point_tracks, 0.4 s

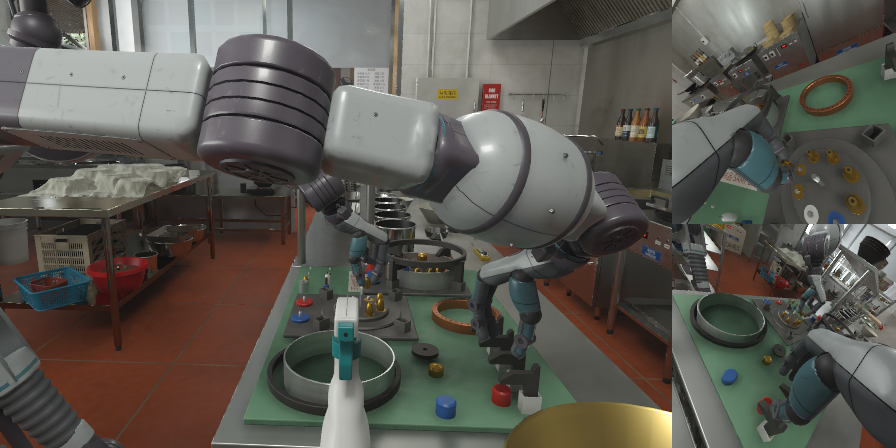R 264 179 744, -2 97 24, -46 -22 86, 45, tips 21 25 154, 30 91 155, 6 91 155. L 76 129 1124, -2 97 23, -87 10 -48, 2, tips 23 -41 153, 24 -72 155, 9 -56 79. Camera 466, 1 -97 -22
0: (509.2, 263.7, 0.716)
1: (517.6, 344.5, 0.716)
2: (486.2, 327.1, 0.772)
3: (0.021, 0.025, 0.154)
4: (0.030, 0.091, 0.155)
5: (0.006, 0.091, 0.155)
10: (368.4, 228.4, 1.097)
11: (362.8, 277.6, 1.119)
12: (370.6, 276.2, 1.130)
13: (0.023, -0.041, 0.153)
14: (0.024, -0.072, 0.155)
15: (0.009, -0.056, 0.079)

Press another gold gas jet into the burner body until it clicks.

0: (508.7, 263.8, 0.716)
1: (517.1, 344.6, 0.717)
2: (485.6, 327.1, 0.773)
10: (371.8, 234.8, 1.090)
11: (366.7, 284.3, 1.111)
12: (373.8, 283.1, 1.121)
13: (0.023, -0.049, 0.151)
14: (0.025, -0.064, 0.152)
